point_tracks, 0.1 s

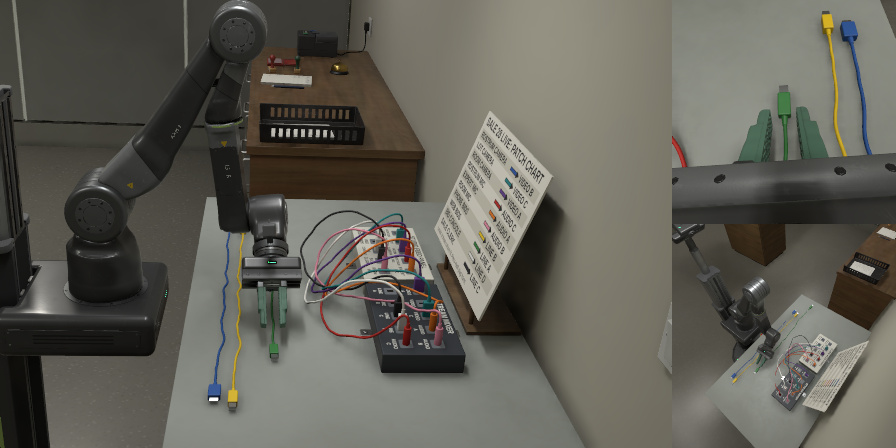R -116 177 1485, 7 88 -47, -99 0 -15, 24. Base. Camera 1664, 6 -92 -39
0: (270.0, 260.5, 1.542)
1: (283.9, 319.0, 1.488)
2: (260.1, 319.3, 1.482)
base: (0.000, 0.000, 0.000)

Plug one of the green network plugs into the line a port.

0: (271.5, 272.2, 1.529)
1: (284.9, 331.6, 1.475)
2: (261.0, 331.9, 1.470)
